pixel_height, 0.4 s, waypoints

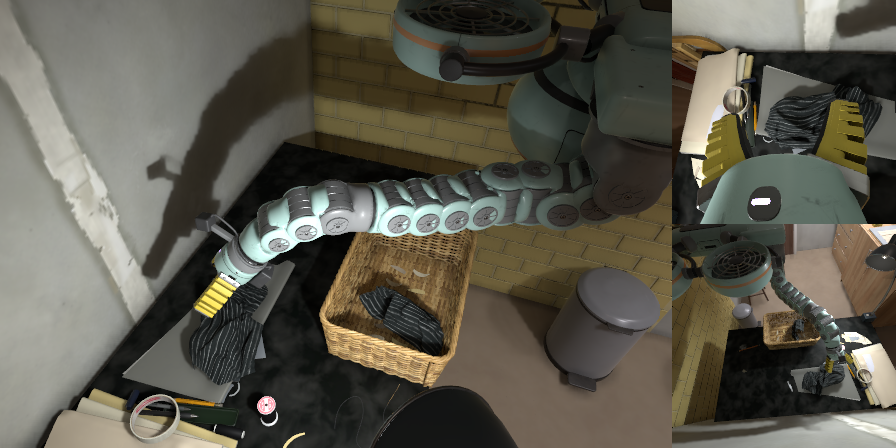R -215 629 486, -67 74 -5, 6 12 99, 75. Camera 818, 0 70 71, 100 0 0

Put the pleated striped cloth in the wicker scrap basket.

R221318089500499500499
